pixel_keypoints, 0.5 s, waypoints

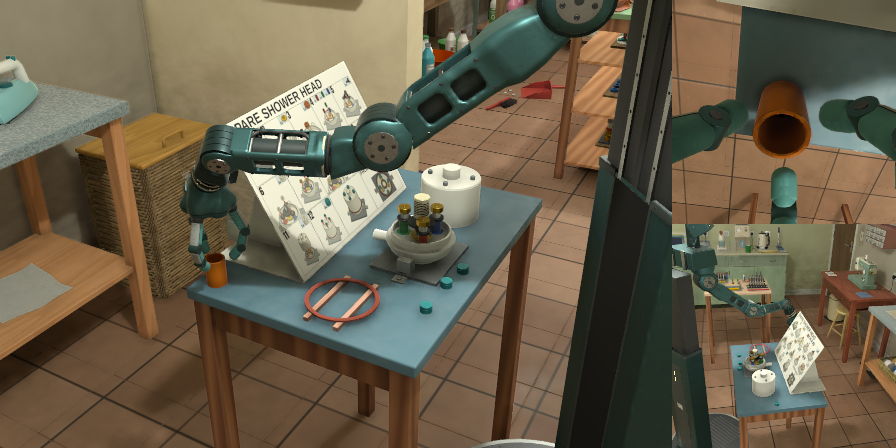R -225 55 1370, 2 88 48, 63 36 -69, 52, tips 0 -34 153, 29 17 152, -30 17 153. Base. Camera 766, -2 -88 -48

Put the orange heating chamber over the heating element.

R373464504370539502389560505t500502500i498499500m502498500 B500500500
